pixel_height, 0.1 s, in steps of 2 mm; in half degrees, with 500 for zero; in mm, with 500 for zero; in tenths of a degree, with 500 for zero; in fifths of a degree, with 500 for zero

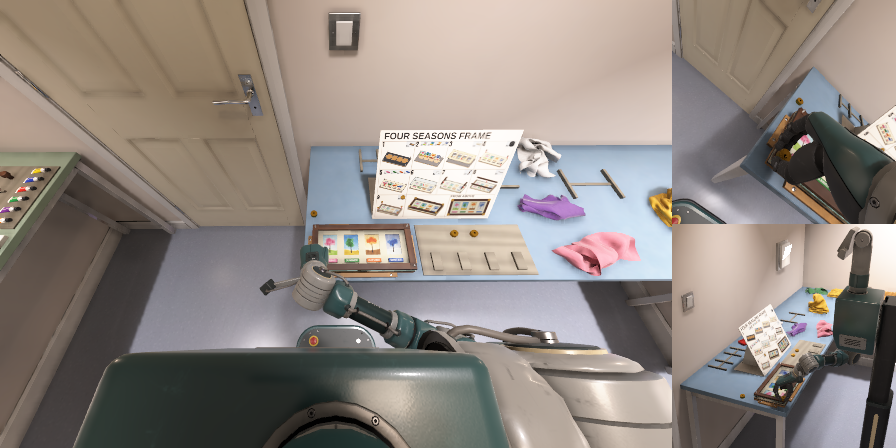R -76 661 205, 0 100 1, -14 -1 99, 13, tips 19 35 123, 23 59 124, 6 67 126, -10 43 56, -22 41 51. Base. Head 0 62. Camera 1495, 0 88 47, 100 0 0

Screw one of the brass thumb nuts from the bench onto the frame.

R310266417500459500505t499496500i500503500m500503499r500500500l500500500 B500500500
